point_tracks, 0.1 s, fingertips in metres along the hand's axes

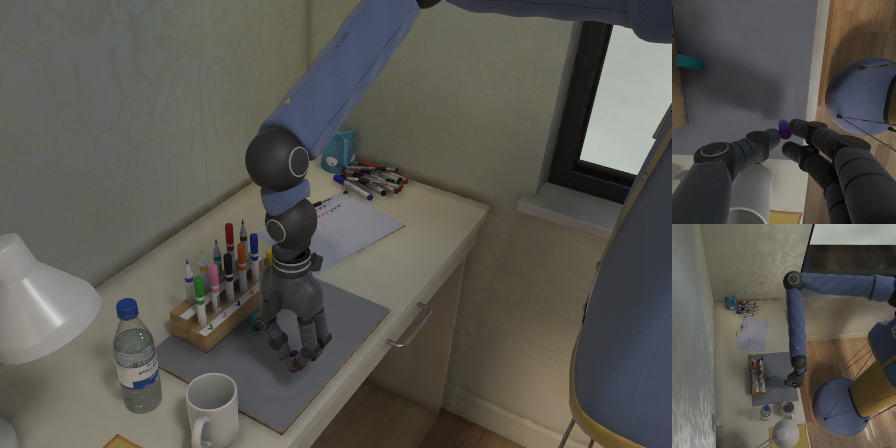R -74 215 1164, -3 84 55, 84 32 -44, 4, tips 0 -15 176, 15 15 179, -15 9 177. Base. Camera 922, 3 -83 -56
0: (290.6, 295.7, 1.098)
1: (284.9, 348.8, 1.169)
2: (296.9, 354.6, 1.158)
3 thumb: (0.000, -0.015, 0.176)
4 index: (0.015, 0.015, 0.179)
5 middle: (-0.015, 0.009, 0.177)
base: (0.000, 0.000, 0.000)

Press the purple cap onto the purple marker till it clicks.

0: (277.5, 278.3, 1.098)
1: (275.0, 333.2, 1.168)
2: (284.7, 337.7, 1.159)
3 thumb: (0.000, -0.010, 0.175)
4 index: (0.015, 0.008, 0.176)
5 middle: (-0.015, 0.007, 0.177)
